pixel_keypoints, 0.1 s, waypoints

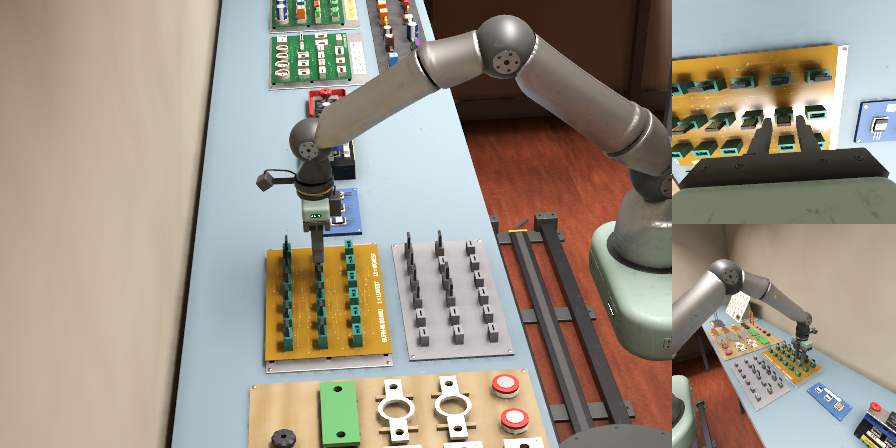R -33 46 2027, 4 85 53, -4 -53 85, 34. Base. Camera 1984, -4 -85 -53

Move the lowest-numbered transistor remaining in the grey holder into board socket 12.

R481442496485540496483516496 B500500500
